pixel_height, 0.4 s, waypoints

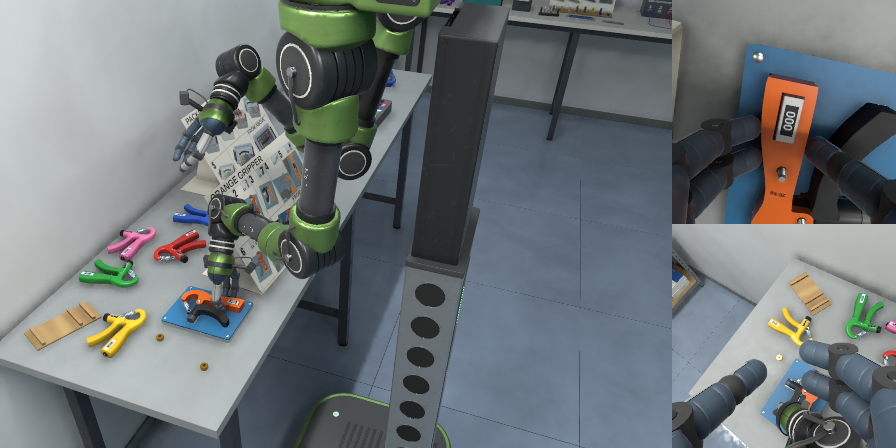R -306 601 1086, -59 76 -27, -33 7 94, 22, tips 0 -20 146, 12 19 147, -12 19 147. L -252 1000 1092, 1 100 1, -22 1 -97, 28, tips 0 23 145, 12 -24 146, -12 -22 146. Base. Camera 1035, 1 57 82, 100 -3 0

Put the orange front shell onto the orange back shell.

R183160434500500500501t500500500i500500500m500500500 L224297043500500500504t500504500i500501500m500500500 B500500500
